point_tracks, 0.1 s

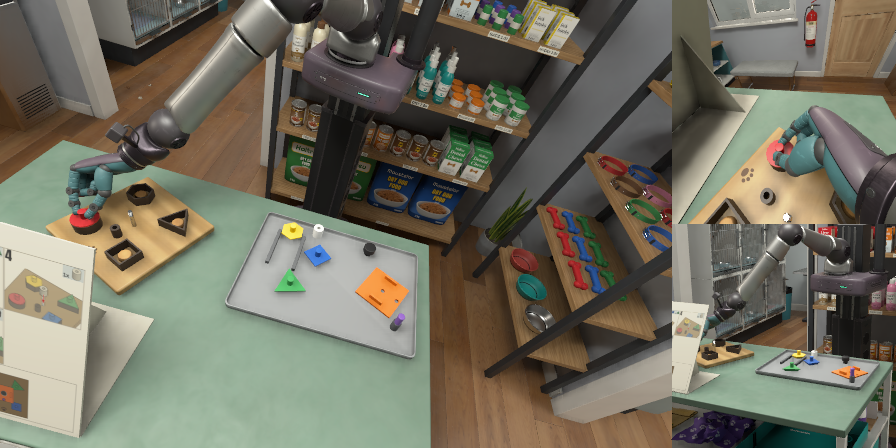R -504 -28 671, -31 95 7, -95 -31 2, 3, tips 16 33 124, 16 58 125, 6 45 63, -10 43 56, -22 42 51. Base. Camera 633, 21 -66 -72
0: (98.0, 151.2, 0.663)
1: (87.7, 211.0, 0.671)
2: (76.7, 207.3, 0.671)
3: (0.016, 0.033, 0.124)
4: (0.016, 0.058, 0.125)
5: (0.006, 0.045, 0.063)
6: (-0.010, 0.043, 0.056)
7: (-0.022, 0.042, 0.051)
base: (0.000, 0.000, 0.000)

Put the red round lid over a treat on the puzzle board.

0: (98.4, 152.0, 0.664)
1: (87.4, 211.4, 0.672)
2: (78.0, 208.3, 0.672)
3: (0.017, 0.044, 0.121)
4: (0.017, 0.047, 0.122)
5: (0.006, 0.045, 0.062)
6: (-0.010, 0.043, 0.055)
7: (-0.021, 0.041, 0.052)
